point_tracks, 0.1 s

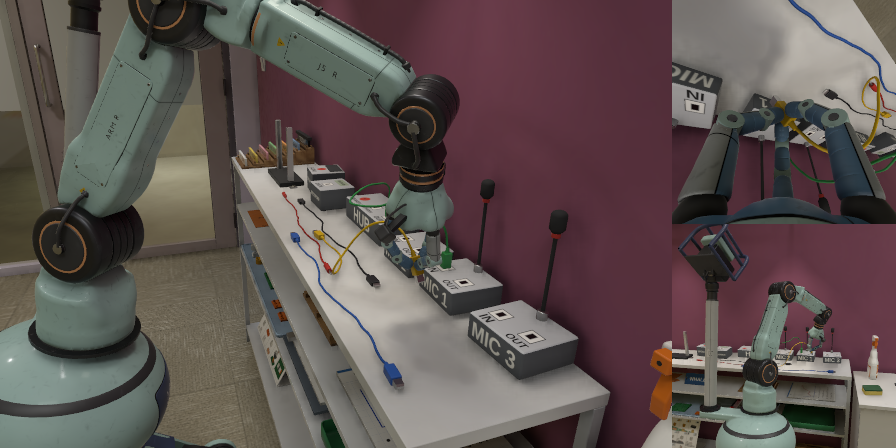R 127 57 748, 7 78 62, -37 -56 74, 8, tips 0 -9 142, 13 3 145, -14 4 145. Base. Camera 424, 0 -94 -35
0: (419.0, 196.9, 0.673)
1: (420.2, 264.7, 0.738)
2: (411.3, 253.6, 0.758)
3: (0.000, -0.009, 0.142)
4: (0.013, 0.003, 0.145)
5: (-0.014, 0.004, 0.145)
base: (0.000, 0.000, 0.000)

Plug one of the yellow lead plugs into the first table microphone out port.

0: (441.8, 202.3, 0.669)
1: (433.0, 260.8, 0.750)
2: (427.2, 251.6, 0.763)
3: (0.000, -0.006, 0.141)
4: (-0.002, 0.001, 0.137)
5: (0.001, 0.001, 0.138)
